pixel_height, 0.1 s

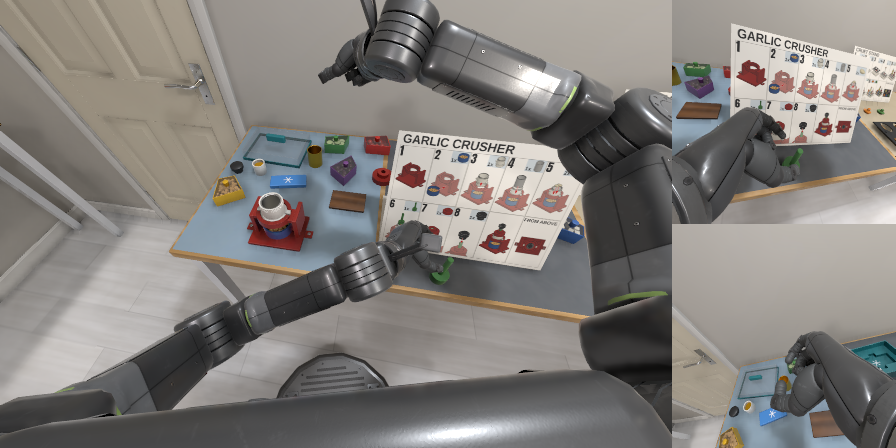R -12 217 531, -70 59 40, 50 0 87, 17, tips 17 25 106, 17 70 108, 7 44 74, -9 40 66, -21 39 59. L 204 451 256, 76 65 -4, -7 1 -100, 30, tips 15 -16 124, 15 -77 125, 6 -43 74, -10 -40 66, -22 -39 60. Base. Head -5 53. Camera 598, 0 81 59, 100 0 0

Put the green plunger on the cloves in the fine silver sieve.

R329071380500500500501t500499500i500500500m500500500r500500500l500500500 L440251125500503500501t500500500i500500500m500500499r500500500l500500500
